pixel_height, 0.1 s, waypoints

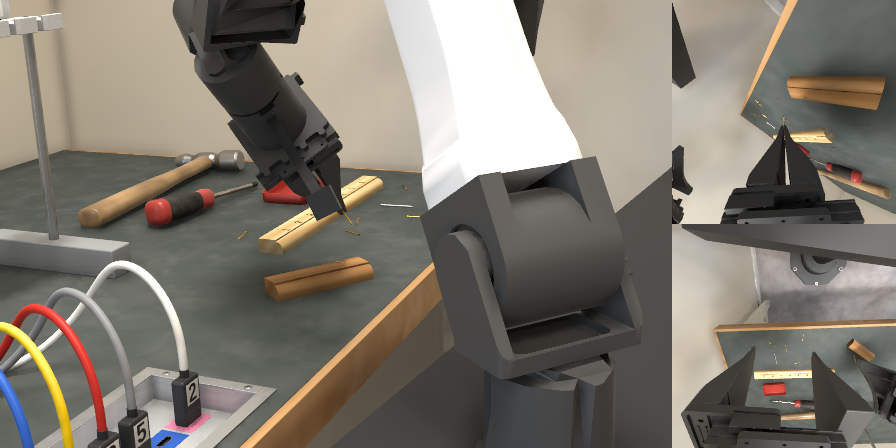R 183 119 1017, -5 100 2, -53 -1 -85, 75. L -9 241 879, 33 69 64, -82 55 -16, 1. Camera 310, -1 28 96, 100 4 0

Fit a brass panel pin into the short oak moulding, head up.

R515047192 L333206069512514516499
